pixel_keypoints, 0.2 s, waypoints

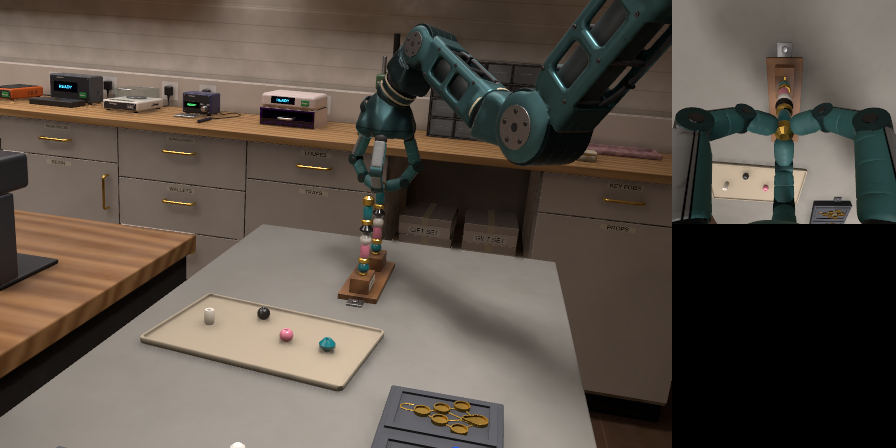R 73 -53 1125, -7 96 27, 72 23 -65, 14, tips 0 -15 136, 13 8 136, -13 8 136. Camera 1265, 6 -96 -27

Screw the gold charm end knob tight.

R549341501534447499554454501t500499500i501500500m499501500
